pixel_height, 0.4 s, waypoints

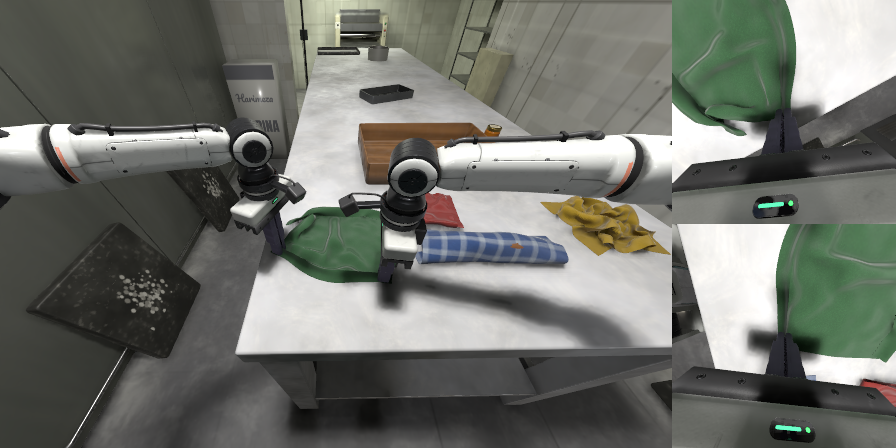R 103 415 265, 0 100 0, 14 0 99, 2. L -137 415 339, 0 100 1, -39 0 -92, 3. Base. Head 0 45. Camera 429, 0 70 71, 100 0 0

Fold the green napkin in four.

R383273014499500500498 L278246013500498500497 B500500500 E499500
